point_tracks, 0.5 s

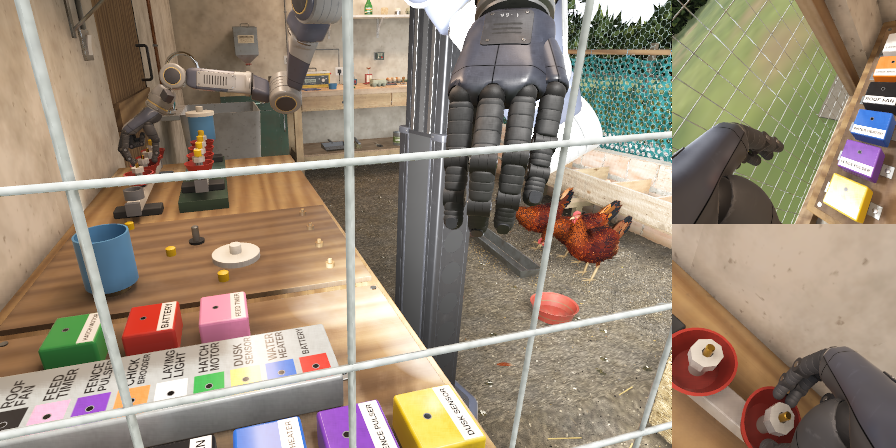R -527 -178 1195, 2 92 38, -93 17 -34, 38, tips 15 20 125, 24 73 125, 7 73 125, -10 40 64, -22 39 59. L 111 -28 358, 2 93 38, 37 -36 86, 96, tips 15 12 123, 21 -106 124, 4 -106 125, -13 -107 122, -28 -104 102. Base. Camera 1221, -2 -93 -38
0: (133.5, 113.1, 1.149)
1: (153.6, 156.6, 1.205)
2: (131.0, 159.0, 1.185)
3: (0.015, 0.020, 0.125)
4: (0.024, 0.073, 0.125)
5: (0.007, 0.073, 0.125)
6: (-0.010, 0.040, 0.064)
7: (-0.022, 0.039, 0.059)
10: (486.0, 28.5, 0.312)
11: (477.3, 170.7, 0.407)
12: (461.6, 212.7, 0.308)
13: (0.015, 0.012, 0.123)
14: (0.021, -0.106, 0.124)
15: (0.004, -0.106, 0.125)
16: (-0.013, -0.107, 0.122)
17: (-0.028, -0.104, 0.102)
base: (0.000, 0.000, 0.000)

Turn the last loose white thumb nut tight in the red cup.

0: (133.5, 112.8, 1.151)
1: (147.1, 156.5, 1.206)
2: (137.0, 158.5, 1.187)
3: (0.015, 0.035, 0.124)
4: (0.024, 0.057, 0.125)
5: (0.007, 0.058, 0.125)
6: (-0.010, 0.040, 0.066)
7: (-0.021, 0.039, 0.060)
10: (485.5, 28.4, 0.312)
11: (476.9, 170.7, 0.407)
12: (461.1, 212.6, 0.308)
